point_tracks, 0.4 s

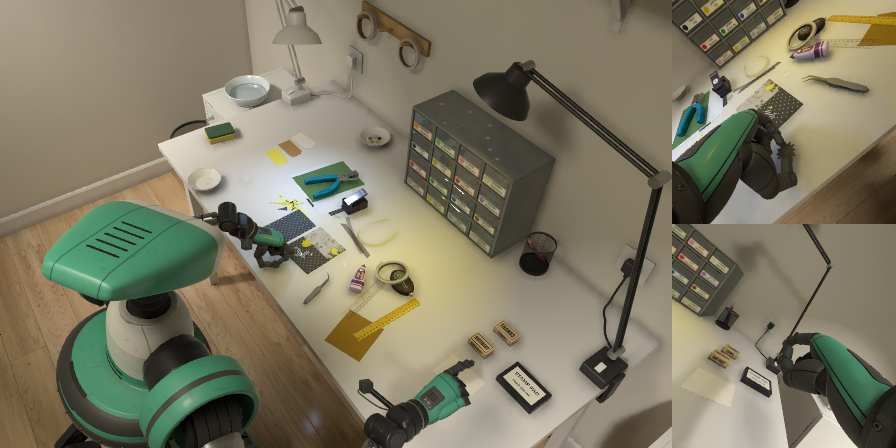R 253 350 1237, 55 26 79, 61 -77 -18, 0, tips 32 78 94, 29 110 122, 5 40 64, -10 37 59, -22 37 54. L -173 116 1666, 4 79 61, -92 27 -29, 10, tips 18 -29 107, 18 -63 108, 6 -45 62, -10 -42 56, -22 -42 51. Camera 1280, 0 -70 -72
0: (430.9, 386.8, 1.142)
1: (451.9, 392.2, 1.239)
2: (458.1, 385.4, 1.235)
3: (0.032, 0.078, 0.094)
4: (0.029, 0.110, 0.122)
5: (0.005, 0.040, 0.064)
6: (-0.010, 0.037, 0.059)
7: (-0.022, 0.037, 0.054)
10: (269.7, 230.6, 1.593)
11: (269.2, 265.4, 1.661)
12: (279.4, 262.3, 1.670)
13: (0.018, -0.029, 0.107)
14: (0.018, -0.063, 0.108)
15: (0.006, -0.045, 0.062)
16: (-0.010, -0.042, 0.056)
17: (-0.022, -0.042, 0.051)

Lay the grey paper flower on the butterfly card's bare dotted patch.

0: (430.9, 386.8, 1.142)
1: (451.9, 392.3, 1.239)
2: (458.0, 385.4, 1.235)
3: (0.033, 0.078, 0.094)
6: (-0.010, 0.037, 0.060)
10: (290.7, 219.7, 1.573)
11: (293.2, 253.9, 1.646)
12: (299.4, 251.1, 1.653)
13: (0.018, -0.034, 0.105)
14: (0.019, -0.058, 0.106)
15: (0.006, -0.045, 0.063)
16: (-0.011, -0.042, 0.056)
